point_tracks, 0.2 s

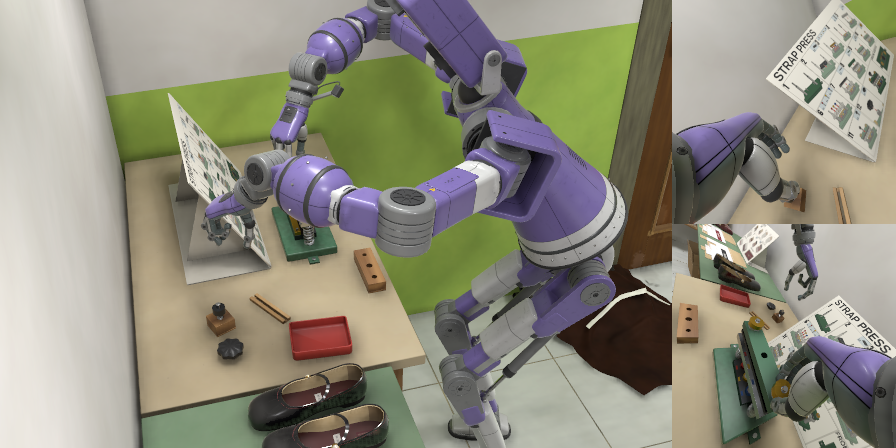R -100 -143 1884, 4 80 59, -53 52 -67, 22, tips 16 27 124, 24 63 125, 7 65 126, -10 40 59. L -207 32 1608, 3 81 59, 93 19 -31, 43, tips 15 -18 124, 23 -76 125, 6 -76 125, -10 -40 66. Base. Camera 1155, -3 -80 -59
0: (289.0, 117.5, 1.813)
1: (297.7, 158.3, 1.898)
2: (287.6, 166.7, 1.870)
3: (0.016, 0.027, 0.124)
4: (0.024, 0.063, 0.125)
5: (0.007, 0.065, 0.126)
6: (-0.010, 0.040, 0.059)
10: (225.4, 189.1, 1.537)
11: (246.4, 241.8, 1.598)
12: (218.3, 235.7, 1.617)
13: (0.015, -0.018, 0.124)
14: (0.023, -0.076, 0.125)
15: (0.006, -0.076, 0.125)
16: (-0.010, -0.040, 0.066)
base: (0.000, 0.000, 0.000)

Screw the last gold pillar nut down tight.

0: (289.0, 116.8, 1.813)
1: (296.0, 159.5, 1.892)
2: (288.9, 164.6, 1.875)
3: (0.018, 0.056, 0.113)
4: (0.022, 0.049, 0.120)
5: (0.006, 0.047, 0.119)
6: (-0.010, 0.041, 0.057)
10: (225.3, 189.3, 1.537)
11: (246.3, 241.9, 1.598)
12: (218.3, 235.8, 1.618)
13: (0.015, -0.017, 0.124)
